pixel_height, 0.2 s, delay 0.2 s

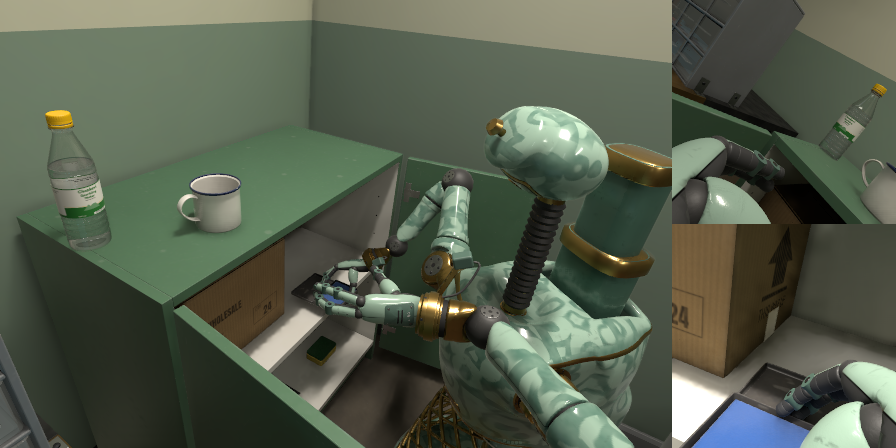R 45 697 868, -33 83 -44, -83 -4 56, 64, tips 12 1 105, 18 75 106, 4 81 105. L 43 378 503, -54 11 84, 84 -1 54, 81, tips 13 10 103, 18 -89 104, 3 -89 105. Camera 749, 3 49 87, 100 -6 0

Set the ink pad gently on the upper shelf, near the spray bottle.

R335292052500500500486t500517500i499490500m500494500 L347285360500500500500
